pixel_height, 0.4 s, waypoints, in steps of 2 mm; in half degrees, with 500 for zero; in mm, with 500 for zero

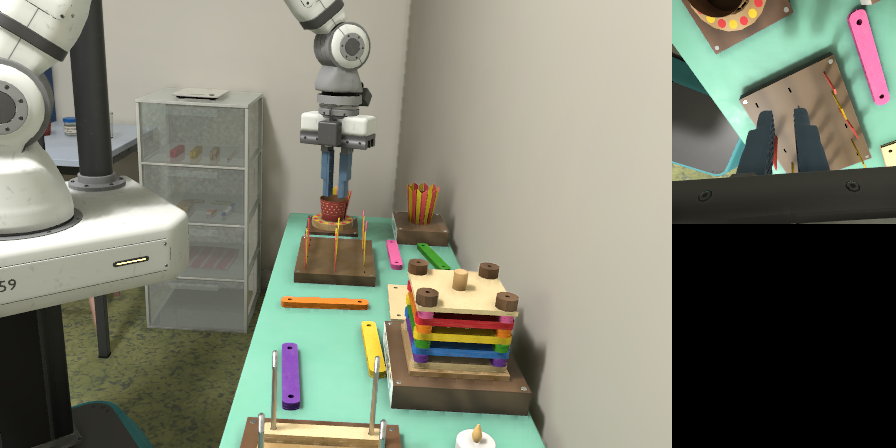R 12 252 946, 1 100 -3, 93 -2 -38, 15. Camera 1040, 2 31 95, 100 -5 0

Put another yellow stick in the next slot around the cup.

R338215381503458502500
